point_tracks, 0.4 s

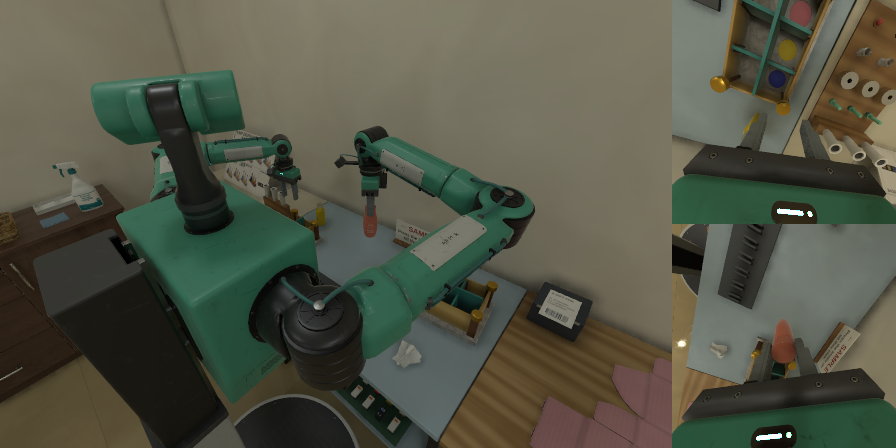R 105 -46 926, 5 82 57, 14 -57 81, 32. L -186 -118 1243, 7 82 57, -83 -27 49, 49. Base. Camera 772, -6 -82 -56
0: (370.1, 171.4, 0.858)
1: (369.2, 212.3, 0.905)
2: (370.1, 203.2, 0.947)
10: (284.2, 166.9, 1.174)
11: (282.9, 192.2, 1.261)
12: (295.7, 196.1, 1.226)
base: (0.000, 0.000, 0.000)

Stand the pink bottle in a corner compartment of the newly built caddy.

0: (400.9, 180.3, 0.802)
1: (398.3, 220.2, 0.862)
2: (398.4, 216.3, 0.878)
10: (284.3, 167.0, 1.175)
11: (283.0, 192.2, 1.261)
12: (295.7, 196.1, 1.227)
